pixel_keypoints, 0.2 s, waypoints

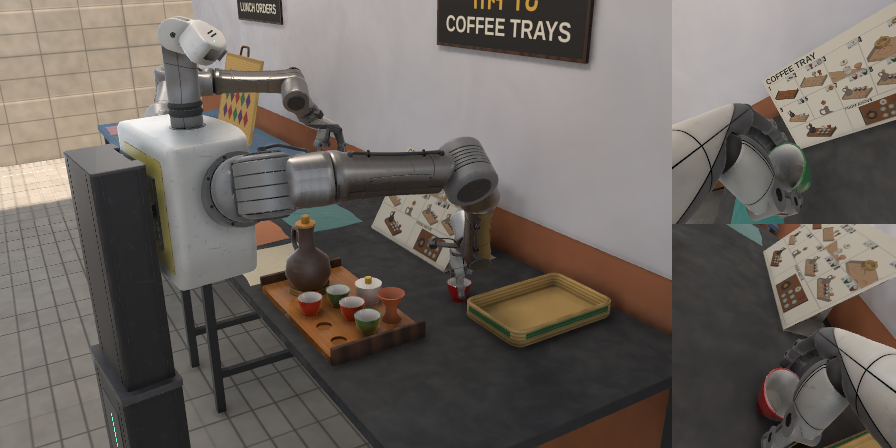R 320 159 1740, 5 93 36, 11 -36 93, 83, tips 10 1 134, 26 101 136, 7 100 135, -11 43 71. L -16 -194 1977, 5 93 36, -70 29 -65, 49, tips 13 -17 133, 25 -82 135, 7 -83 135, -11 -47 60. Base. Camera 828, -4 -93 -36

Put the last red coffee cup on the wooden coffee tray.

R621526500621601502619577498t500503500i500496500m500495500r500500500 L492342500487404502500399498t504491500i500505500m500505499r500500500 B500500500
